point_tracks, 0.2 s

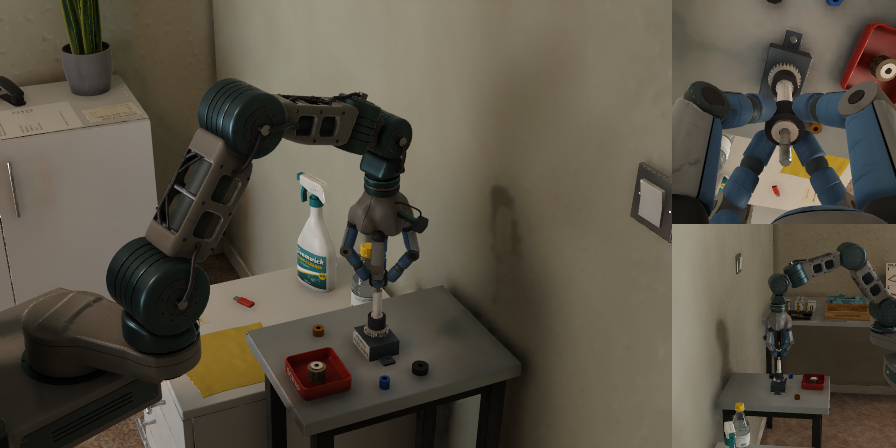R 75 84 1672, -1 88 47, -99 -6 9, 27, tips 0 -22 157, 23 0 157, 0 24 157, -22 0 157. Base. Camera 1028, 1 -88 -47
0: (380.1, 209.9, 1.615)
1: (391.5, 271.9, 1.670)
2: (364.8, 270.2, 1.674)
3: (0.000, -0.022, 0.157)
4: (0.023, 0.000, 0.157)
5: (0.000, 0.024, 0.157)
6: (-0.022, 0.000, 0.157)
base: (0.000, 0.000, 0.000)

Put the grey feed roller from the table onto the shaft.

0: (380.0, 212.5, 1.618)
1: (387.2, 274.1, 1.673)
2: (368.9, 273.0, 1.676)
3: (0.000, -0.014, 0.153)
4: (0.007, 0.002, 0.150)
5: (0.000, 0.010, 0.150)
6: (-0.007, 0.002, 0.150)
